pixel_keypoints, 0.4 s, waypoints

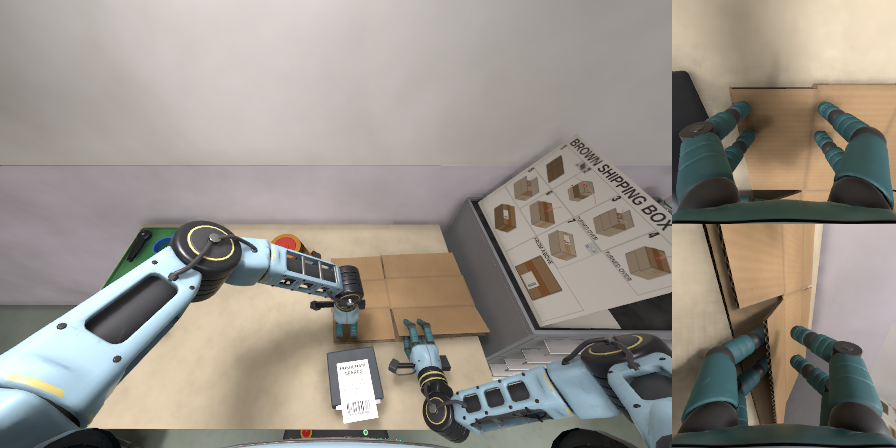R 213 287 689, -2 -43 90, -1 -90 -43, 17, tips 18 -19 131, 19 15 130, -19 15 130, -19 -19 131. L 27 279 722, 1 65 76, -3 -76 65, 69, tips 19 43 131, 19 -43 131, -19 -42 131, -19 44 131. Base. Head 0 50. Camera 754, 0 -65 -76

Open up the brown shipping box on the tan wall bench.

R590704498574648497577632487t500502500i500503500m500503500r500501500 L510606451507609463509661451t500500500i500500500m500497501r500497501 B500500500 E501498
